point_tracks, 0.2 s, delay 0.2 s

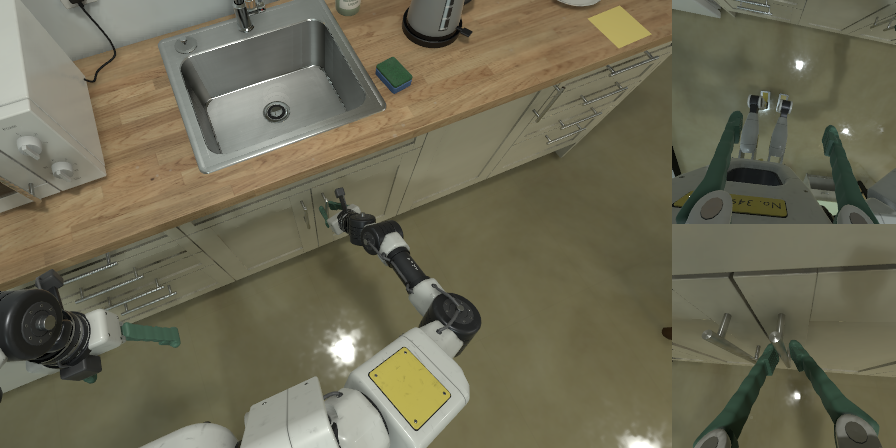R -28 -52 1225, -41 -27 87, 82 -54 22, 18. L -337 215 607, 3 44 90, 92 -37 14, 124. Camera 1571, 0 -37 -93
0: (341.8, 216.6, 1.121)
1: (321.9, 210.5, 1.221)
2: (331.1, 204.6, 1.229)
10: (83.9, 342.7, 0.499)
11: (173.8, 335.1, 0.618)
12: (86.8, 371.7, 0.597)

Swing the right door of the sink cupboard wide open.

0: (341.8, 216.7, 1.121)
1: (324.0, 209.1, 1.223)
2: (329.0, 206.0, 1.227)
10: (84.0, 342.6, 0.499)
11: (173.8, 335.1, 0.618)
12: (86.8, 371.7, 0.597)
